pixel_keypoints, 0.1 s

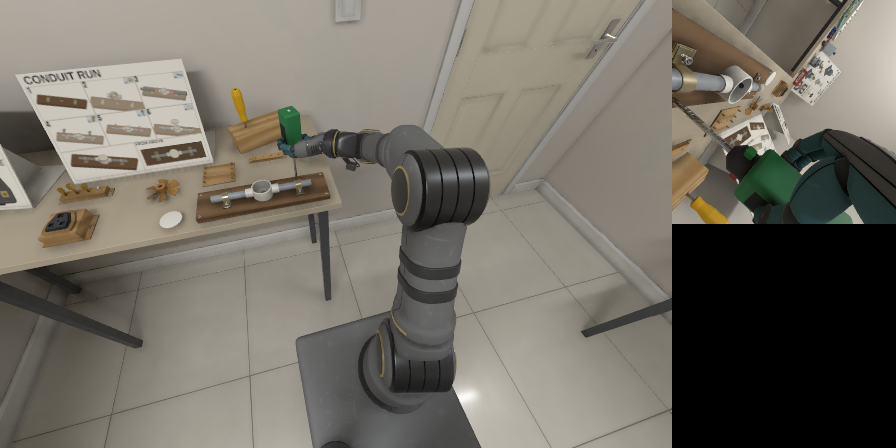R -113 -219 672, -54 -55 64, -83 44 -33, 36, tips 14 14 104, 20 64 105, 5 63 105. Base. Head -16 53. Camera 577, 0 -60 -80

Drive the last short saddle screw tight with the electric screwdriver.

R477392479462363479447370486t501526493i499487497m499490497 B500500500 E499500
